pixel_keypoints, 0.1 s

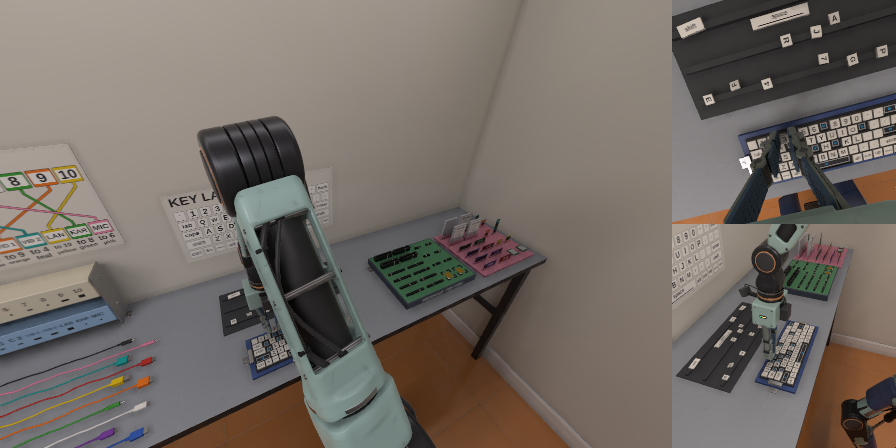R -185 294 751, 1 82 57, 90 -25 35, 15. Camera 716, 0 -83 -56

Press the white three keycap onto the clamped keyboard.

R429609499432653499440647495
